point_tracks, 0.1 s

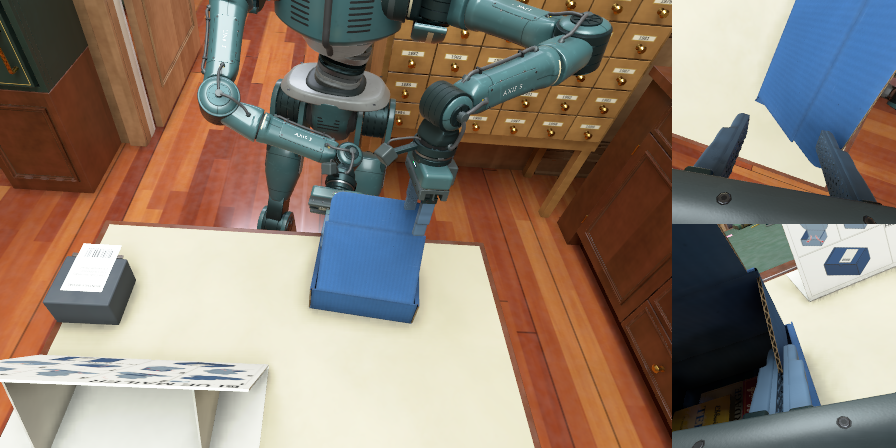R -19 41 914, -21 90 -38, -98 -17 13, 2. L 141 -14 787, -11 78 62, -7 -63 77, 64. Base. Camera 809, 8 -67 -74
0: (337.7, 192.3, 0.959)
1: (331.1, 243.9, 0.912)
2: (320.7, 242.0, 0.915)
10: (430.2, 156.6, 0.713)
11: (409.0, 201.1, 0.819)
12: (419.0, 229.9, 0.755)
base: (0.000, 0.000, 0.000)

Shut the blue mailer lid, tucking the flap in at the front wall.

0: (337.8, 192.6, 0.959)
1: (330.5, 244.1, 0.913)
2: (321.1, 242.4, 0.915)
10: (407.8, 155.5, 0.709)
11: (393.6, 199.6, 0.818)
12: (394.0, 228.4, 0.753)
